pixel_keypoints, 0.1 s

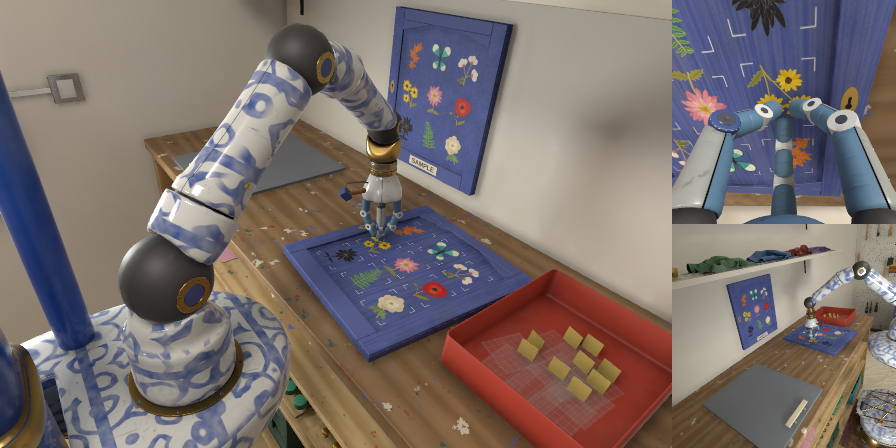R 104 19 1012, 2 88 48, 11 -47 87, 9, tips 0 -11 147, 12 7 148, -10 6 147. Base. Camera 593, 3 -85 -53

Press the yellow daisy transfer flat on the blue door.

R549444486544517497544508491t500500500i498498499m500500500 B500500500
